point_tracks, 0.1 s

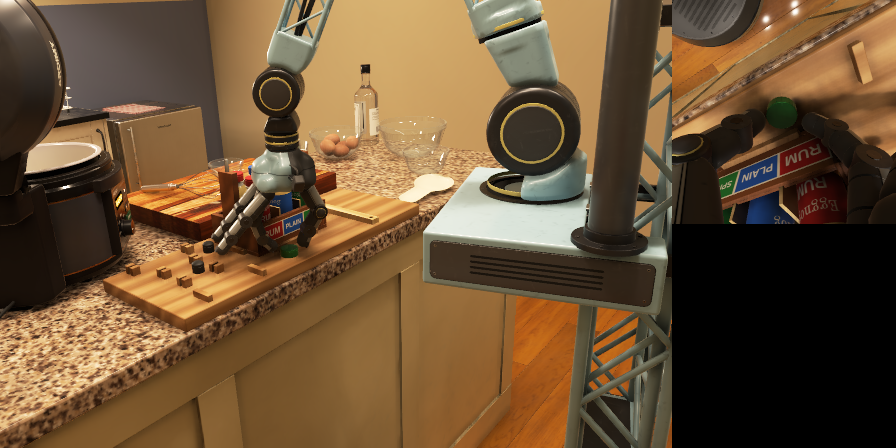R -92 27 1130, 2 92 38, -95 13 -27, 37, tips 0 -31 175, 30 125 157, 0 29 178, -30 124 158. Camera 470, -5 -94 -34
0: (282.9, 176.6, 1.084)
1: (300.7, 235.4, 1.138)
2: (271.2, 239.6, 1.122)
3: (0.000, -0.031, 0.175)
4: (0.030, 0.125, 0.157)
5: (0.000, 0.029, 0.178)
6: (-0.030, 0.124, 0.158)

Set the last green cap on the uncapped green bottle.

0: (283.9, 181.8, 1.087)
1: (301.6, 240.2, 1.141)
2: (271.8, 244.4, 1.125)
3: (0.000, -0.032, 0.175)
6: (-0.030, 0.125, 0.157)
